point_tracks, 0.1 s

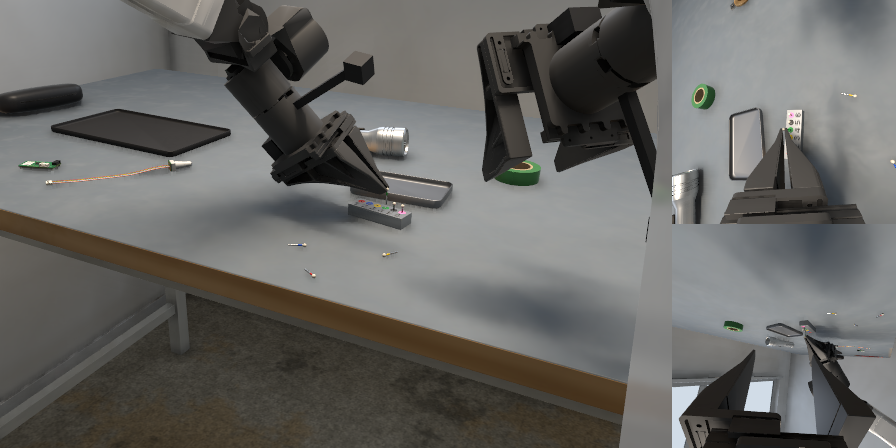R 173 -51 558, -28 20 94, -94 13 -31, 75. L 49 -46 708, 63 71 32, -42 65 -63, 3. Camera 1085, 3 -91 -40
0: (622.5, 117.7, 0.446)
1: (570.6, 160.5, 0.573)
2: (481.5, 171.7, 0.543)
10: (310.3, 102.0, 0.670)
11: (373.8, 189.2, 0.701)
12: (381.3, 176.8, 0.716)

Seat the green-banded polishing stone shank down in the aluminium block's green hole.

0: (622.2, 118.0, 0.446)
1: (570.4, 160.7, 0.573)
2: (481.3, 171.9, 0.544)
10: (310.0, 106.9, 0.672)
11: (372.8, 193.7, 0.704)
12: (380.0, 182.1, 0.717)
